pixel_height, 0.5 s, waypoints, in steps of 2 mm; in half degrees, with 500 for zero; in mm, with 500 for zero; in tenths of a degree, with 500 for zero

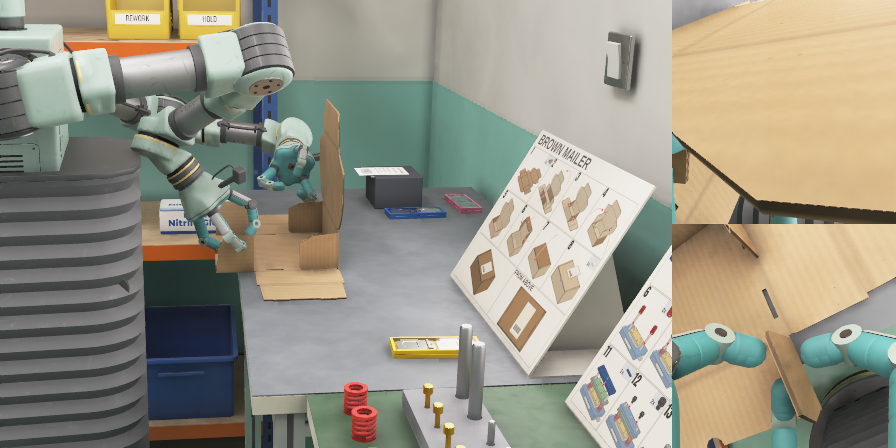R -154 487 1588, 60 80 8, -62 52 -59, 26, tips 0 -21 132, 18 10 132, -18 10 132. L -77 428 1805, 7 21 -97, 35 -92 -18, 33, tips 0 25 132, 21 -12 133, -21 -12 132. Base. Camera 1288, 1 27 96, 100 -2 0

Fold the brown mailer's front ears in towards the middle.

R243245400500500500488t500507500i494497500m506496500 L292188427499500502507t500500500i507492502m500500500 B500500500
